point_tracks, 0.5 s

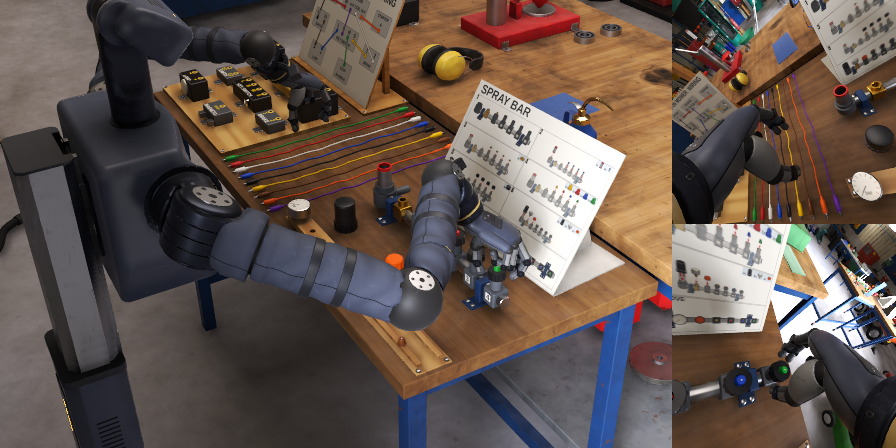R 300 84 1723, 5 83 55, 98 7 -19, 44, tips 15 17 124, 24 76 126, 6 76 125, -10 40 65, -22 39 58. L -57 -227 2033, 5 83 55, -79 37 -48, 60, tips 15 -9 124, 24 -84 125, 6 -85 126, -10 -40 66, -21 -39 60. Base. Camera 1985, -5 -83 -55
0: (499.8, 214.3, 1.657)
1: (479.0, 266.9, 1.729)
2: (513.9, 269.7, 1.717)
3: (0.015, 0.017, 0.124)
4: (0.024, 0.076, 0.126)
5: (0.006, 0.076, 0.125)
6: (-0.010, 0.040, 0.065)
7: (-0.022, 0.039, 0.058)
10: (305.2, 69.0, 1.967)
11: (294.0, 125.4, 2.014)
12: (323.6, 113.9, 2.052)
13: (0.015, -0.009, 0.124)
14: (0.024, -0.084, 0.125)
15: (0.006, -0.085, 0.126)
16: (-0.010, -0.040, 0.066)
17: (-0.021, -0.039, 0.060)
base: (0.000, 0.000, 0.000)

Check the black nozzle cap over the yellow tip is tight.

0: (493.1, 213.7, 1.596)
1: (470.4, 269.4, 1.666)
2: (509.9, 270.1, 1.658)
3: (0.015, 0.014, 0.124)
4: (0.024, 0.079, 0.126)
5: (0.006, 0.079, 0.125)
6: (-0.010, 0.040, 0.066)
7: (-0.022, 0.039, 0.060)
10: (305.1, 68.9, 1.967)
11: (294.0, 125.3, 2.014)
12: (323.5, 113.8, 2.052)
15: (0.006, -0.085, 0.125)
17: (-0.022, -0.039, 0.059)
